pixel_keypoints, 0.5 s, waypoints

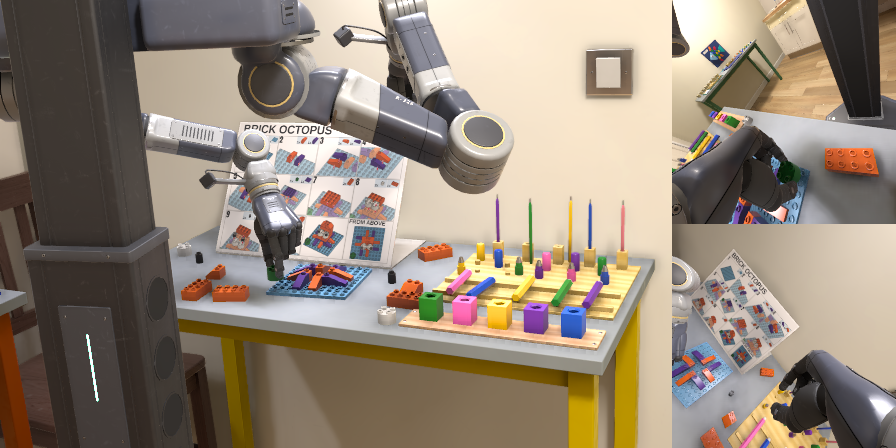R 118 -173 1629, 7 96 28, 11 -28 95, 9, tips 15 30 124, 15 64 126, 6 43 74, -10 40 66, -22 40 59. L -117 84 1749, 7 96 27, -43 -22 88, 15, tips 15 -27 124, 15 -68 125, 6 -45 62, -10 -42 56, -22 -42 51. Base. Camera 600, -7 -96 -27

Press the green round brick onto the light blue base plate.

R562251500565355502566350498t500499500i500499500m500500500r500500500l500500500 L432485503437574499440578506t500483495i502517495m500500500r500499500l500500500 B500500500
